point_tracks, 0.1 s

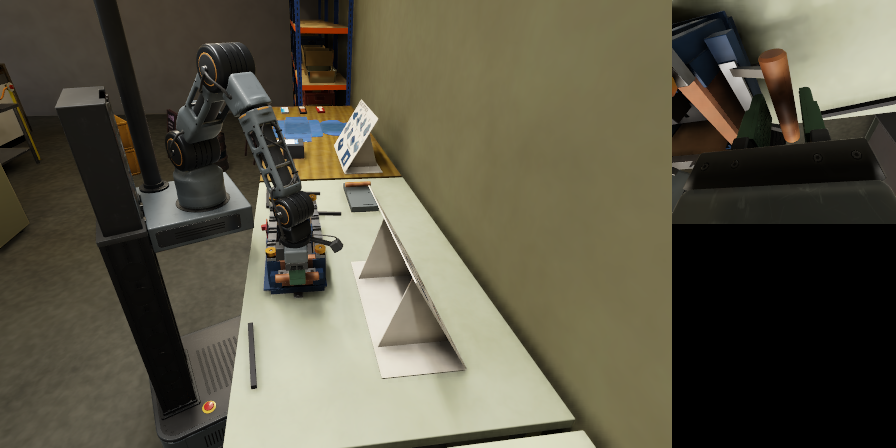R -98 128 909, -1 86 51, 12 51 -85, 34. Base. Camera 682, 2 -86 -51
0: (294.1, 233.4, 0.847)
1: (296.0, 266.8, 0.932)
2: (296.7, 280.3, 0.886)
base: (0.000, 0.000, 0.000)

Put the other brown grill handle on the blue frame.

0: (294.3, 224.3, 0.839)
1: (296.1, 258.0, 0.927)
2: (296.9, 273.4, 0.872)
